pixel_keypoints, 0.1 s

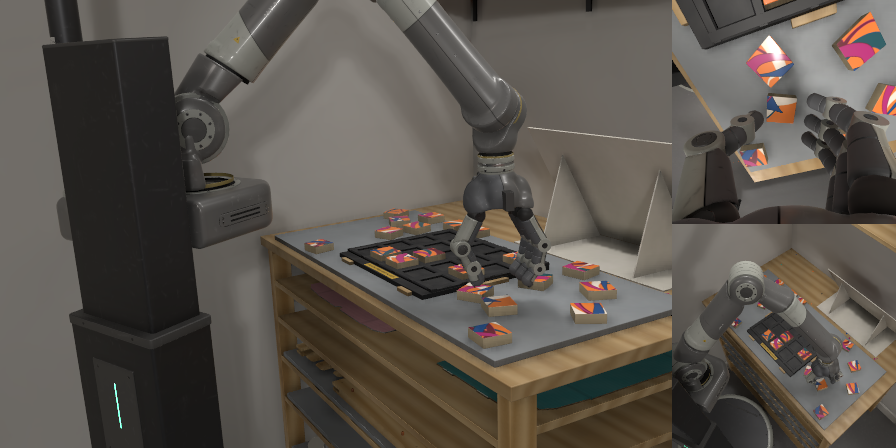R 280 81 1256, 9 96 25, 99 -11 9, 56, tips 0 -40 176, 30 38 178, 0 39 178, -30 38 178. Base. Camera 482, -6 -97 -24

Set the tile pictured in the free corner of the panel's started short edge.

R658476499638581499683574497t500500500i500501500m500500500r500501500 B500500500
